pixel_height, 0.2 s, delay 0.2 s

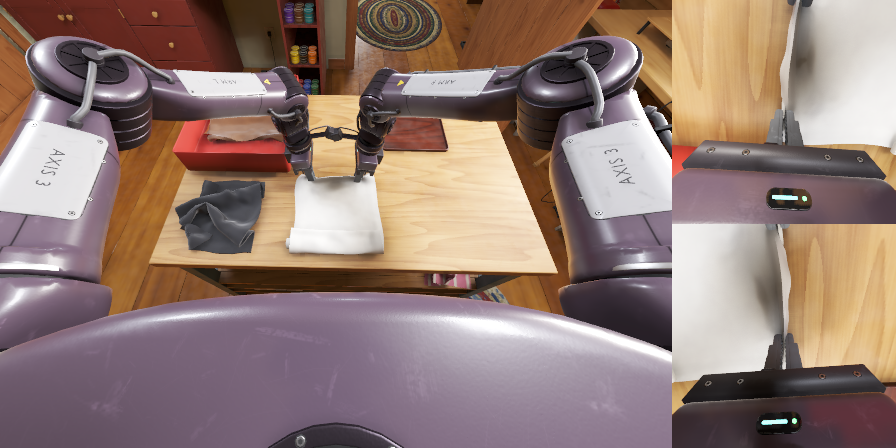R 65 582 464, -14 99 -1, 0 1 100, 4. L -76 582 469, 14 99 -1, 0 -1 -100, 3. Base. Head 0 63. Camera 603, 0 89 46, 100 0 0

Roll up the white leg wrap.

R357166052516501499499 L309165052516500500501 B500500500
